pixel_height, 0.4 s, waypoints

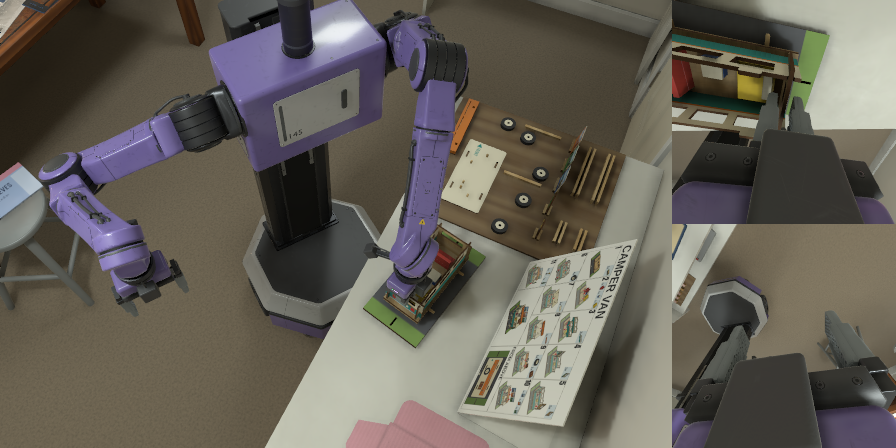R -377 1068 447, 0 100 0, -89 0 -47, 94. L 121 1194 498, 1 100 0, -64 0 -77, 17. Base. Camera 1298, -2 87 49, 100 3 0

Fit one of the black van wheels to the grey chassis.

R157295230 L415278151501516492533 B500500500
